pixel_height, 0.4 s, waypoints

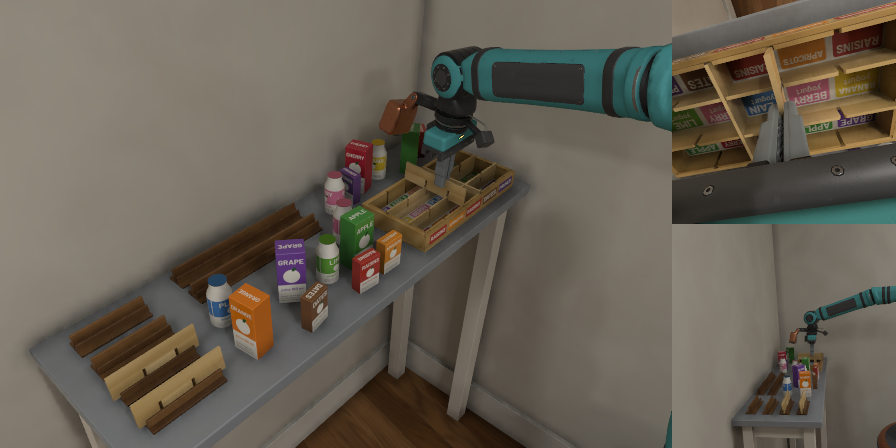R 214 606 1002, -4 100 3, -69 0 -73, 3. Camera 685, 0 58 81, 100 0 0

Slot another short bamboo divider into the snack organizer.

R440184066497500497497
